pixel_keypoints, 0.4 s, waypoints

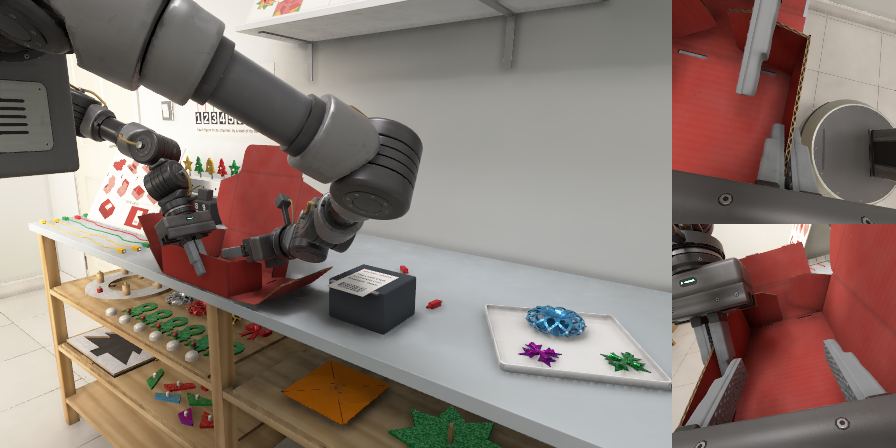R -200 55 963, -75 13 65, 63 -15 76, 75. L -279 94 931, 42 90 -16, -62 16 -77, 3. Base. Camera 1149, 1 -97 -22

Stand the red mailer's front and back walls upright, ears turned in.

R443533499391548507420536492 L346489500363567503370564498
